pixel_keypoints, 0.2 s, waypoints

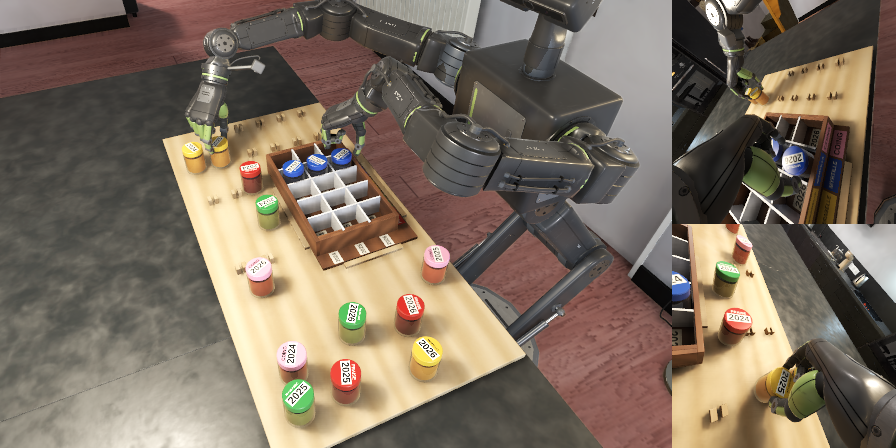R -282 -192 1162, 0 71 71, -35 66 -66, 26, tips 15 18 124, 15 74 125, 6 44 68, -10 40 61, -21 39 55. L 13 -174 1103, 0 71 70, 94 25 -25, 36, tips 15 -12 124, 15 -81 125, 6 -44 73, -10 -41 64, -21 -39 58. Base. Camera 759, 0 -71 -70

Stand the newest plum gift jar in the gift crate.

R370295483383359480376370488t501518496i503484496m500500498r500500498l500500499 L509311465521389466495379468t500502500i500498500m500500501r500500501l500500501 B500500500
